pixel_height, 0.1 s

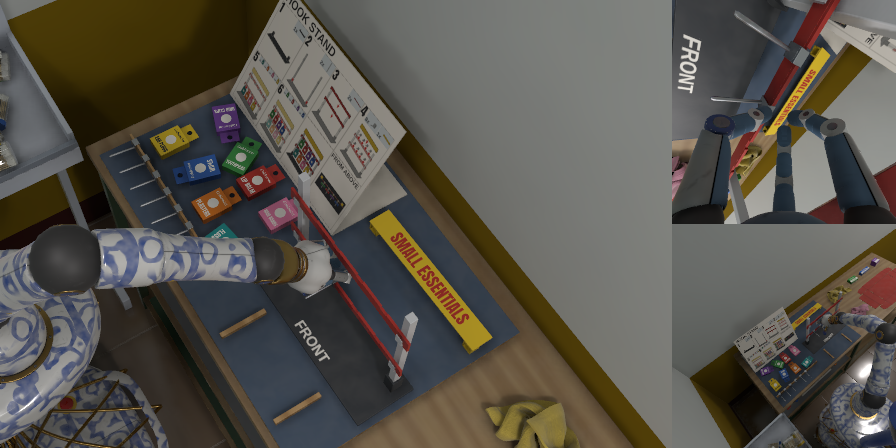R 75 1486 727, 51 79 33, 65 -61 45, 17, tips 0 -24 147, 11 7 147, -11 7 147. Base. Camera 1674, 4 87 48, 100 -5 0

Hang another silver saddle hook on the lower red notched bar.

R335269191503500495504t500505499i504502500m495502500 B500500500
